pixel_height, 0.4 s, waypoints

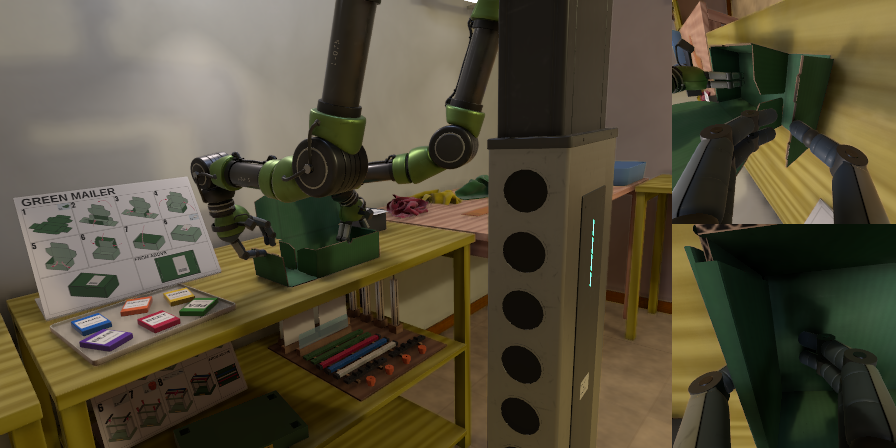R 37 352 1271, 3 100 4, -74 5 -67, 34, tips 0 -27 146, 12 24 146, -12 24 146. L -197 276 1063, 53 68 51, -51 73 -46, 14, tips 0 15 144, 12 -16 146, -12 -16 146. Base. Camera 373, -1 21 98, 100 7 0

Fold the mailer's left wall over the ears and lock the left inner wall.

R355250013500500499502t500506499i500507503m500507502 L236260079502500498490t500498499i500507499m500508499 B500500500
